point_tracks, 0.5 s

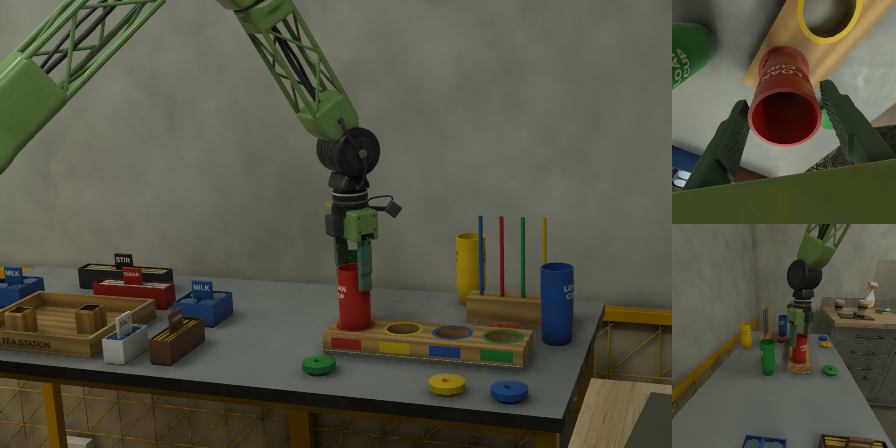R 32 104 1868, 5 97 24, 49 19 -85, 70. Base. Camera 675, -5 -97 -24
0: (350.0, 216.2, 1.839)
1: (340.7, 275.0, 1.906)
2: (365.6, 286.7, 1.830)
base: (0.000, 0.000, 0.000)

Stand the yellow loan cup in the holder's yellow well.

0: (352.0, 183.2, 1.831)
1: (341.4, 243.1, 1.901)
2: (369.2, 254.3, 1.818)
